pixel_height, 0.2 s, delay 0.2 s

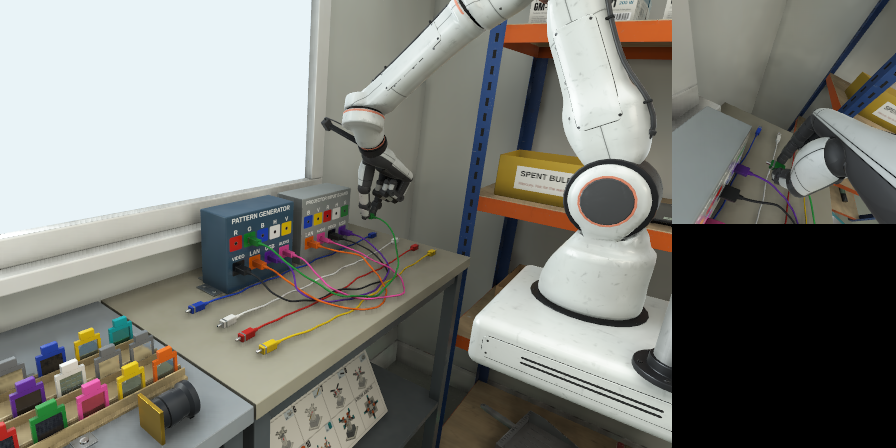R 107 301 1094, -12 99 12, 68 -1 73, 0, tips 22 51 177, 23 81 178, 9 64 88, -14 62 79, -31 60 72. Base. Camera 427, 2 30 95, 100 -6 0

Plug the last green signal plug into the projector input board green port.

R360209121501498501499t502520494i503481492m500500500r500500500l501500500 B500500500
